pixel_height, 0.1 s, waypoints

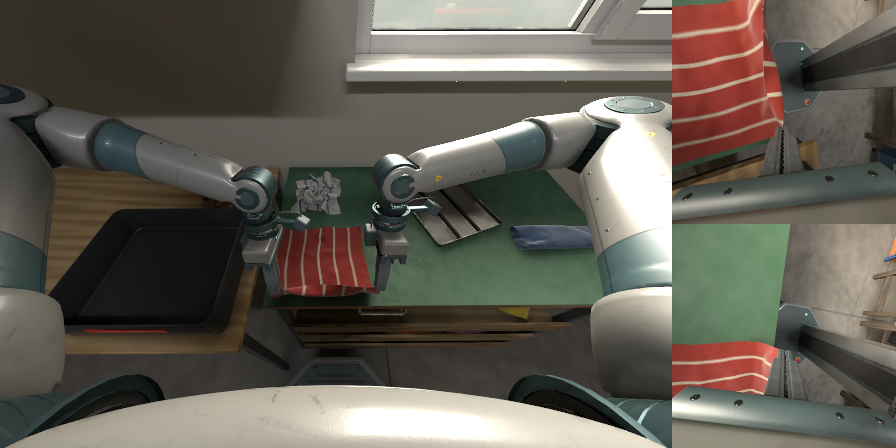R 104 501 211, 0 94 -35, 1 -35 -94, 2. L -148 526 210, 0 94 -34, 0 -34 -94, 2. Base. Head 0 52. Camera 615, 0 79 61, 100 0 0

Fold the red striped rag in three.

R374275111501500500499 L272283083500500500498 B500500500 E501500
